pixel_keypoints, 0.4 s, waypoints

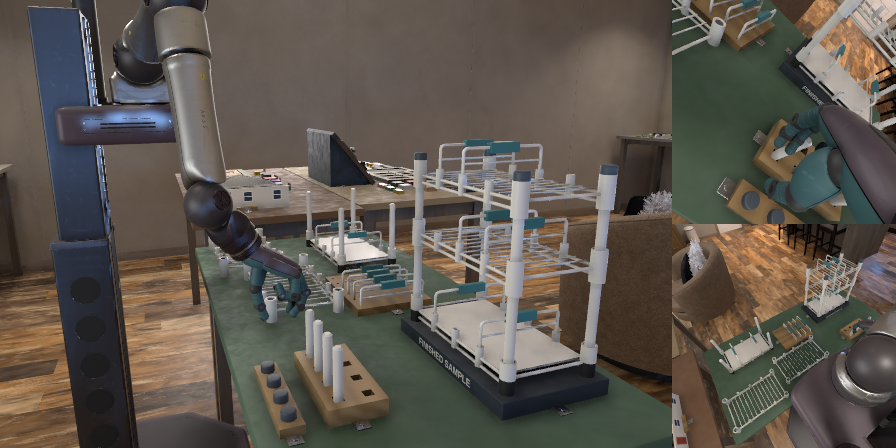R -104 155 926, 1 97 23, 90 -11 42, 35, tips 15 22 125, 24 72 126, 6 72 126, -10 40 66, -22 39 60. Base. Camera 481, -1 -97 -23

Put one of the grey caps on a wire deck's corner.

R427600484413699486447691482t500500500i500500500m500500500r500500500l500500500 B500500500
